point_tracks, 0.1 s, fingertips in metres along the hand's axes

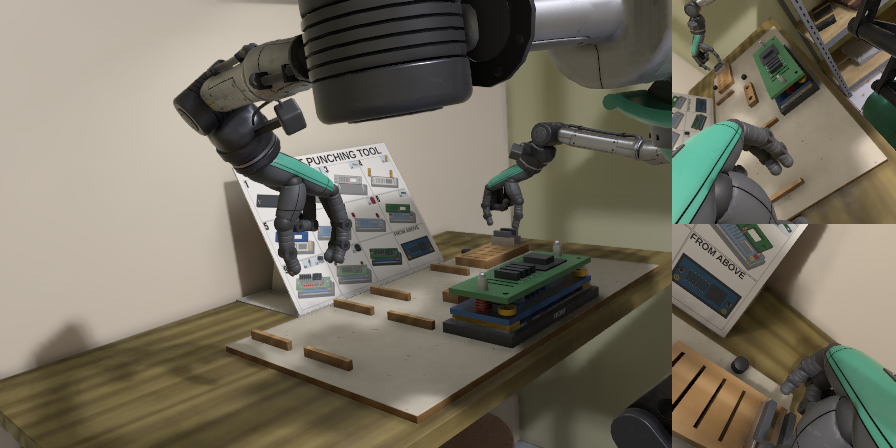R 374 -6 1434, 6 98 21, -69 -11 72, 32, tips 15 15 124, 15 79 126, 7 44 74, -10 40 66, -22 39 59. L -26 40 761, 9 98 18, -72 19 -67, 48, tips 15 -15 124, 23 -78 125, 7 -78 126, -10 -40 66, -21 -39 59. Base. Camera 1178, -9 -98 -18
0: (501.3, 167.0, 1.408)
1: (511.7, 221.4, 1.415)
2: (491.6, 218.9, 1.452)
3 thumb: (0.015, 0.015, 0.124)
4 index: (0.015, 0.079, 0.126)
5 middle: (0.007, 0.044, 0.074)
6 ring: (-0.010, 0.040, 0.066)
7 little: (-0.022, 0.039, 0.059)
10: (303.2, 156.0, 0.739)
11: (291.7, 263.2, 0.738)
12: (334.0, 250.2, 0.784)
13 thumb: (0.015, -0.015, 0.124)
14 index: (0.023, -0.078, 0.125)
15 middle: (0.007, -0.078, 0.126)
16 ring: (-0.010, -0.040, 0.066)
17 little: (-0.021, -0.039, 0.059)
base: (0.000, 0.000, 0.000)

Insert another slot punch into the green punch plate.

0: (501.5, 174.4, 1.411)
1: (511.9, 228.6, 1.418)
2: (491.8, 225.9, 1.455)
3 thumb: (0.016, 0.015, 0.124)
5 middle: (0.007, 0.044, 0.075)
10: (303.2, 156.0, 0.739)
11: (291.6, 263.2, 0.738)
12: (334.0, 250.2, 0.784)
14 index: (0.024, -0.078, 0.125)
15 middle: (0.007, -0.079, 0.125)
17 little: (-0.022, -0.040, 0.059)
